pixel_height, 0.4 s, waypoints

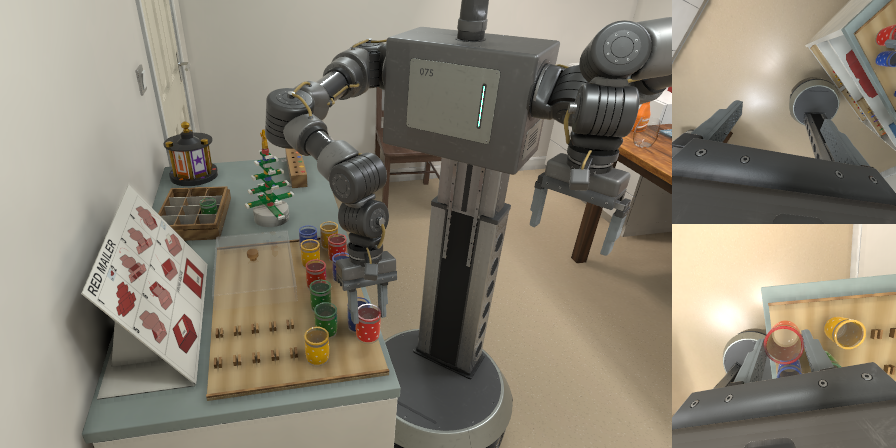R 57 676 760, 6 98 -20, -95 -1 -30, 49. L 383 443 693, 0 100 0, -69 0 73, 110. Base. Camera 801, -1 52 85, 100 1 0

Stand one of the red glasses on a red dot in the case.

R343276183500500499494 L569231358500499500500 B500500500
